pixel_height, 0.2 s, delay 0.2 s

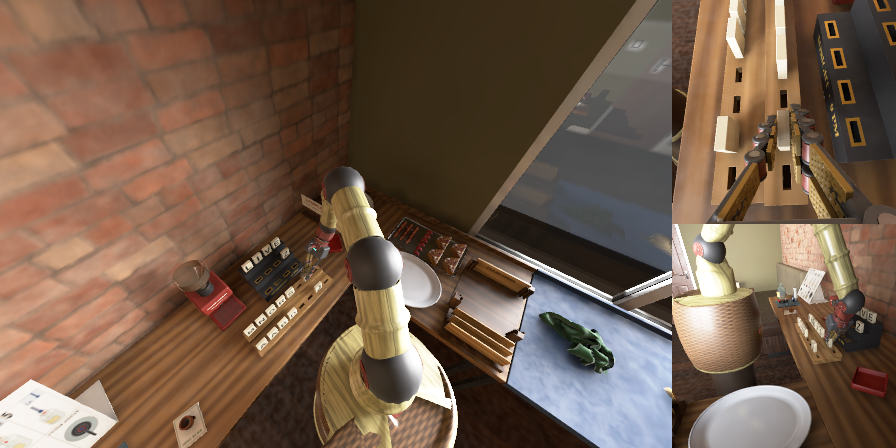R -140 970 514, -40 79 -46, -75 0 66, 13. Base. Camera 1046, 0 76 65, 100 0 0

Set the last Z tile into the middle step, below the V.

R305271104500500500487 B500500500
